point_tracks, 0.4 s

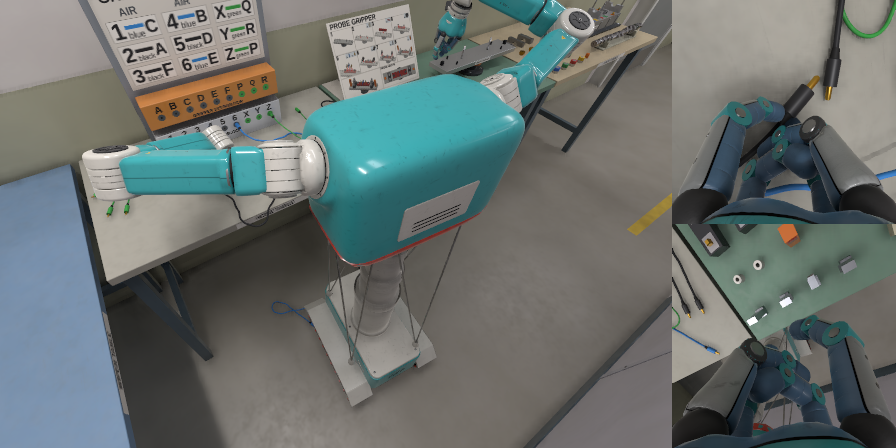R 341 -559 1065, -16 50 85, 71 66 -25, 0, tips 0 17 97, 15 0 123, 0 -16 71, -15 0 123. L -419 -140 1040, -46 36 81, -77 -61 -17, 0, tips 0 -17 97, 9 0 121, 0 15 71, -8 0 121. Base. Camera 1597, 1 -62 -78
0: (455.7, 15.2, 0.963)
1: (435.9, 51.7, 1.068)
2: (440.7, 54.9, 1.062)
3: (0.000, 0.017, 0.097)
4: (0.015, 0.000, 0.123)
5: (0.000, -0.016, 0.071)
6: (-0.015, 0.000, 0.123)
10: (210.6, 160.0, 0.943)
11: (202.2, 177.5, 1.038)
12: (207.5, 181.5, 1.041)
13: (0.000, -0.017, 0.097)
14: (0.009, 0.000, 0.121)
15: (0.000, 0.015, 0.071)
16: (-0.008, 0.000, 0.121)
base: (0.000, 0.000, 0.000)

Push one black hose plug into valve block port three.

0: (455.7, 15.5, 0.963)
1: (435.9, 52.0, 1.068)
2: (440.7, 55.2, 1.063)
3: (0.000, 0.023, 0.084)
5: (0.000, -0.017, 0.078)
10: (208.1, 145.6, 0.966)
11: (205.3, 159.7, 1.073)
12: (209.0, 164.5, 1.074)
13: (0.000, -0.024, 0.085)
14: (-0.005, 0.000, 0.112)
15: (0.000, 0.017, 0.077)
16: (0.005, 0.000, 0.113)
